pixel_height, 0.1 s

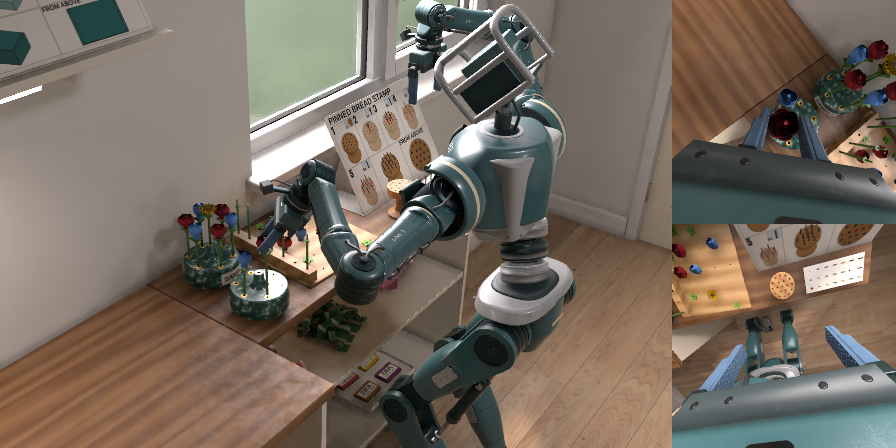R 243 838 2074, 0 100 0, 61 0 80, 110. L -149 1018 1619, -58 82 0, -4 -3 100, 38. Base. Camera 1229, 1 51 86, 100 -1 0

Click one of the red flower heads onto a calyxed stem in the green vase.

R424092390 L263243207500500500490 B500500500
